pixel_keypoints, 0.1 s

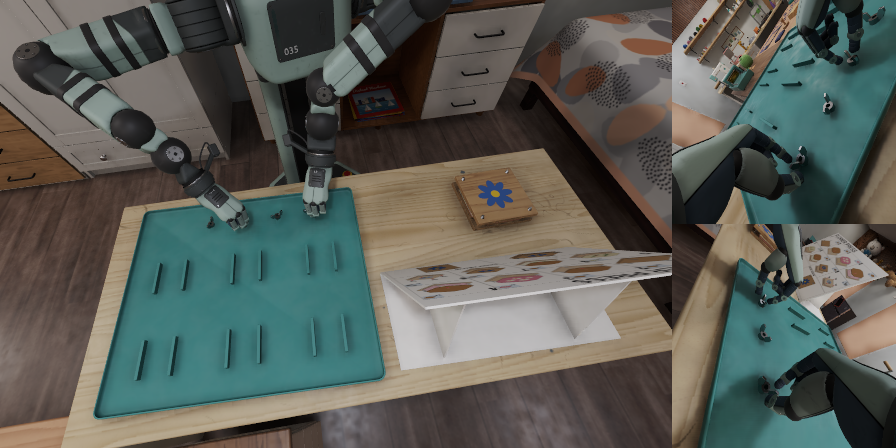R -227 -6 713, 4 52 86, 83 46 -32, 4, tips 13 27 105, 13 51 106, 5 37 63, -8 34 55. L -50 -37 723, 4 51 86, 16 -85 50, 7, tips 13 -26 104, 13 -54 105, 5 -37 62, -8 -34 56. Base. Camera 619, -4 -52 -85

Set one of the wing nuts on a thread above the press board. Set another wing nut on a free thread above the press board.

R386449500401492498407497502t500506500i501494500m500500500r499500499 L473428500480471497477481502t499497500i500504500m500500500r501500500 B500500500
